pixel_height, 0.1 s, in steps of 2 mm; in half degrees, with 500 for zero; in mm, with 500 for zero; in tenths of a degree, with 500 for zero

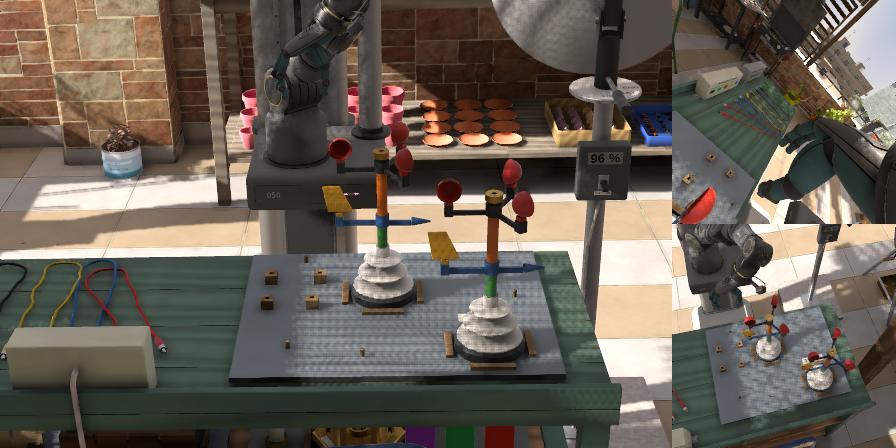R -75 637 1784, 2 100 -1, -100 2 6, 52, tips 13 7 104, 18 71 106, 3 71 106. Base. Camera 1891, -1 45 89, 100 3 0

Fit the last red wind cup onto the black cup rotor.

done
